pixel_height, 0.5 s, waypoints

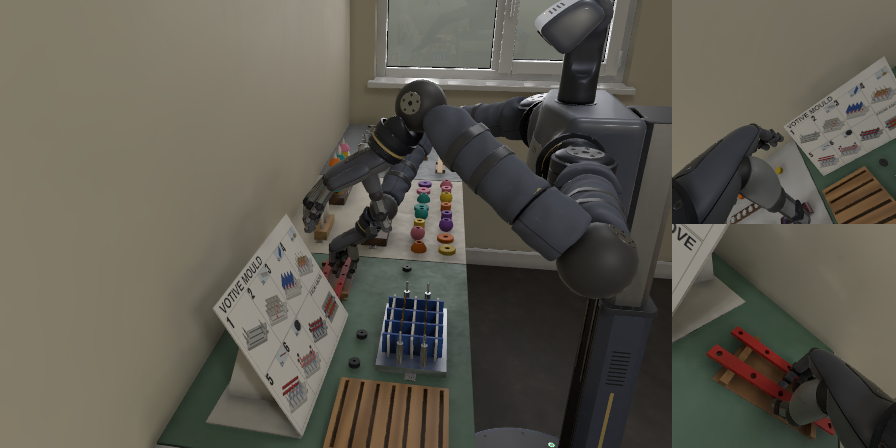R 14 785 1413, 0 100 0, -98 0 18, 6, tips 15 31 125, 16 61 126, 6 43 74, -10 40 66, -22 39 60. L 18 386 861, 0 100 0, 98 0 -17, 96, tips 15 12 123, 21 -106 124, 4 -106 125, -13 -107 122, -28 -104 102. Base. Camera 813, 0 41 91, 100 1 0

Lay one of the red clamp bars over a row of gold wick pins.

R346269050500500500494t501513496i502487495m500500495r500500495l501500497 L348222426 B500500500
